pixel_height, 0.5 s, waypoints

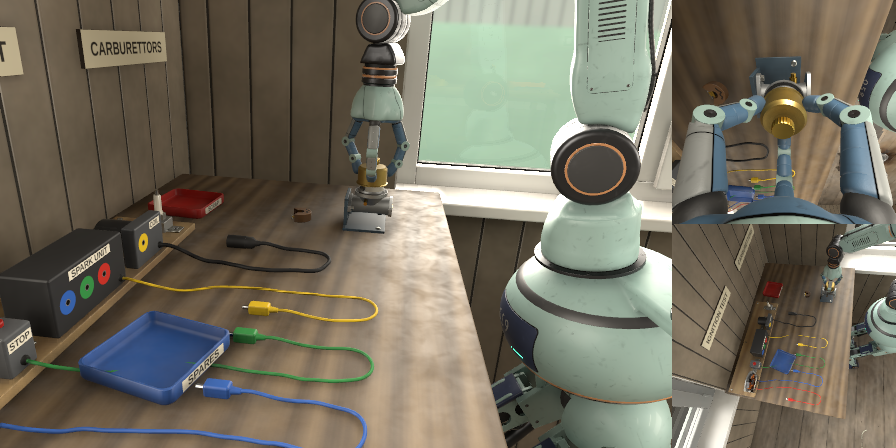R 76 222 862, 0 100 0, 78 0 -62, 48, tips 0 -32 146, 28 16 146, -28 16 146. Base. Camera 325, 1 36 93, 100 -4 0

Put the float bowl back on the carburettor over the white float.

R372172098500500500485t500512496i484491494m515491494
